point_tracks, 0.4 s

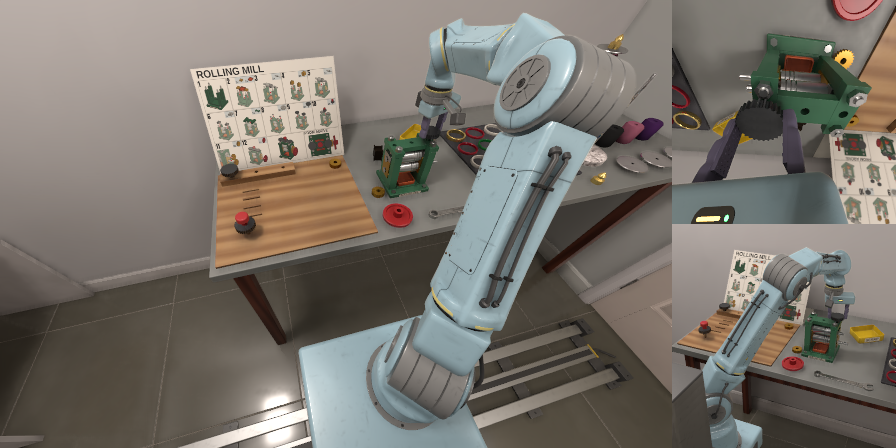R 238 -245 687, 0 63 78, -84 42 -34, 48. Base. Camera 556, 0 -63 -78
0: (437.9, 84.5, 0.594)
1: (432.8, 127.7, 0.699)
2: (414.5, 135.4, 0.675)
base: (0.000, 0.000, 0.000)

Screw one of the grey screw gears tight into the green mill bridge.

0: (434.6, 80.8, 0.606)
1: (432.4, 129.1, 0.695)
2: (410.4, 125.9, 0.705)
